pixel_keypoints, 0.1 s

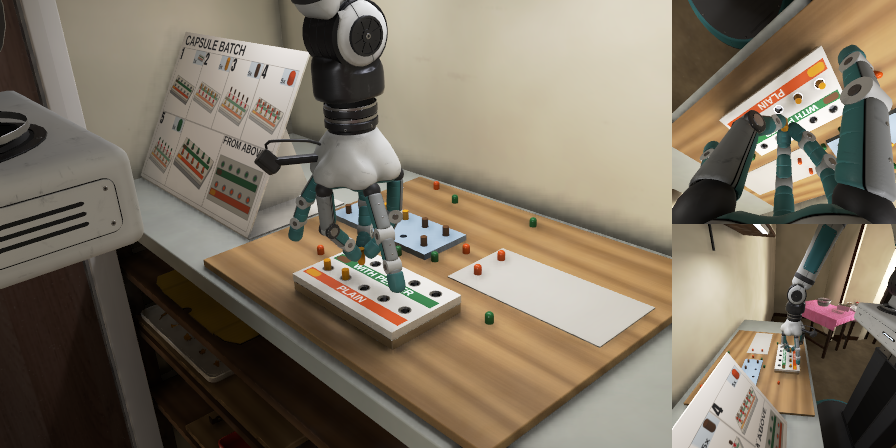R 30 28 810, 8 90 42, 77 -32 54, 5, tips 0 -10 146, 91 -30 144, 7 9 147, -6 8 147, -95 -31 143. Base. Camera 451, -8 -91 -41

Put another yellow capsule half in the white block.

R517393492518541493530533490t500507496i498501501m495494496r505494496l500500500 B500500500
